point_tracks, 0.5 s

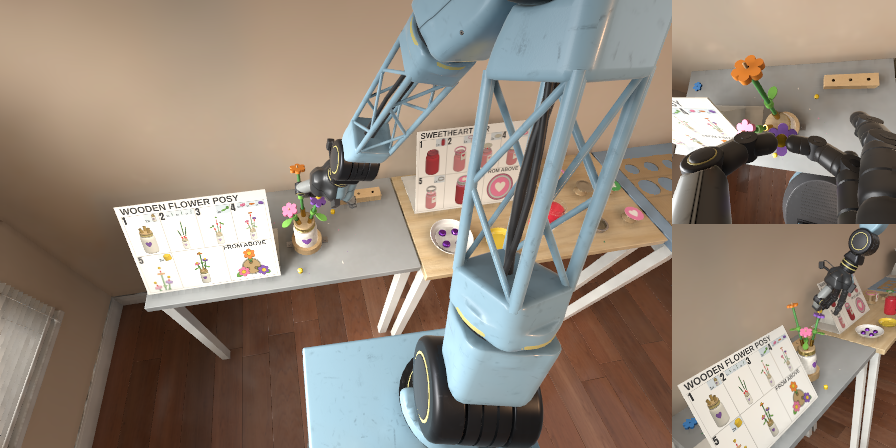R -44 -85 909, -29 15 95, 96 -1 30, 9, tips 0 -20 159, 30 95 176, 0 12 161, -30 97 176. Base. Camera 981, 0 -58 -82
0: (331.3, 181.1, 0.795)
1: (314.3, 192.7, 0.904)
2: (324.3, 192.9, 0.913)
3: (0.000, -0.020, 0.159)
4: (0.030, 0.095, 0.176)
5: (0.000, 0.012, 0.161)
6: (-0.030, 0.097, 0.176)
base: (0.000, 0.000, 0.000)

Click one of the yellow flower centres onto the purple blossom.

0: (331.2, 182.0, 0.797)
1: (315.7, 193.4, 0.908)
2: (322.6, 193.6, 0.914)
3: (0.000, -0.014, 0.156)
4: (0.030, 0.095, 0.177)
5: (0.000, 0.004, 0.156)
6: (-0.030, 0.098, 0.176)
